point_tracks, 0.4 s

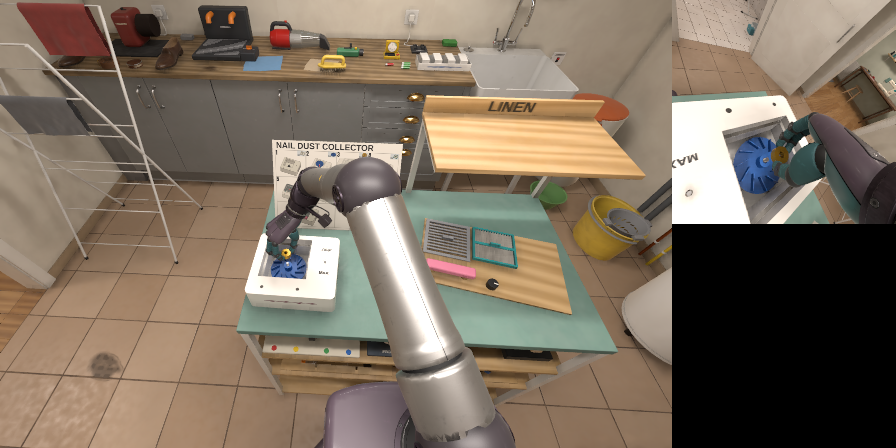R -145 82 894, 0 64 77, -83 43 -36, 19, tips 15 30 124, 23 64 125, 6 64 125, -11 43 56, -22 42 51. Base. Camera 846, 0 -64 -77
0: (279.5, 225.1, 0.802)
1: (291.0, 248.2, 0.901)
2: (279.3, 254.3, 0.887)
3: (0.015, 0.030, 0.124)
4: (0.023, 0.064, 0.125)
5: (0.006, 0.064, 0.125)
6: (-0.011, 0.043, 0.056)
7: (-0.022, 0.042, 0.051)
base: (0.000, 0.000, 0.000)

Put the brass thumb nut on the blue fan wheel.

0: (280.4, 231.2, 0.820)
1: (289.4, 254.3, 0.917)
2: (282.3, 258.1, 0.908)
3: (0.017, 0.048, 0.119)
4: (0.022, 0.055, 0.122)
5: (0.006, 0.054, 0.121)
